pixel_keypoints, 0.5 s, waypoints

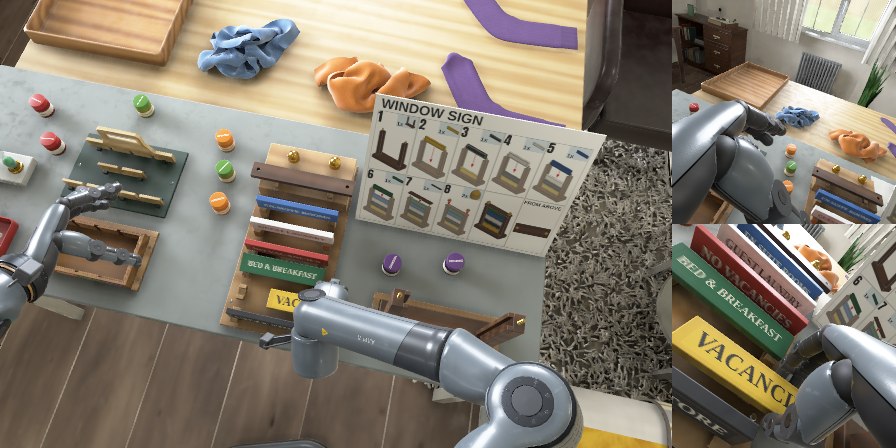R -22 173 1005, 4 36 93, 20 -92 35, 35, tips 17 22 123, 26 73 125, 6 73 124, -13 40 62. L -312 2 721, 68 -3 73, 42 83 -35, 96, tips 17 13 122, 29 -106 123, 6 -107 125, -18 -107 121. Base. Camera 1858, 0 -36 -93

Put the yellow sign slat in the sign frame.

R484594441486631450490602446t502519495i499489498m500489497r500501495 L192505500 B500500500
